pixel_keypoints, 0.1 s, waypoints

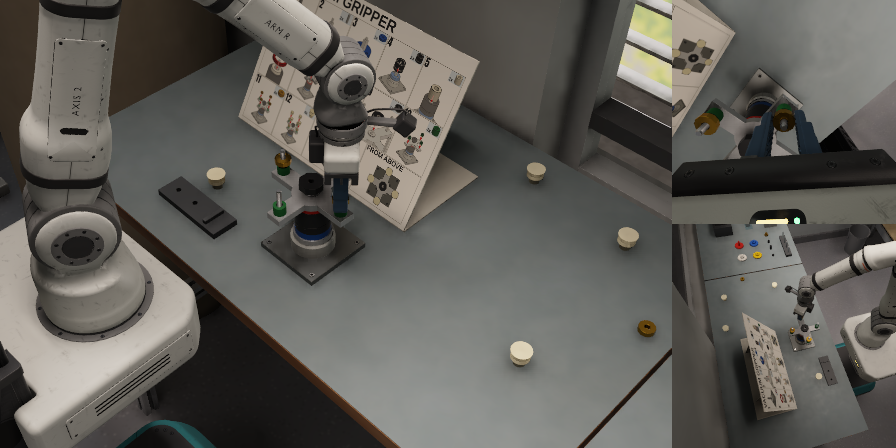R 7 -40 1325, -1 70 71, 0 71 -70, 24. Base. Camera 1068, 0 -70 -71

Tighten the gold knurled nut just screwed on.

R505362500512450493495464506 B500500500
